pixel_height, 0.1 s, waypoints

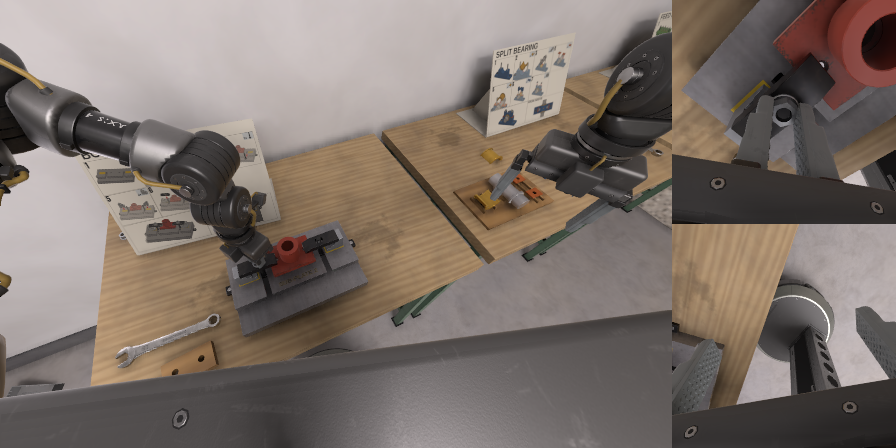R 337 328 255, 0 100 0, 84 0 -55, 110. L -191 529 254, -1 100 1, 84 1 -54, 18. Base. Camera 642, 0 83 56, 100 0 0

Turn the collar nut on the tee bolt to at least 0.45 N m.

R533206313500500500500 L256261101500515500482 B500500500
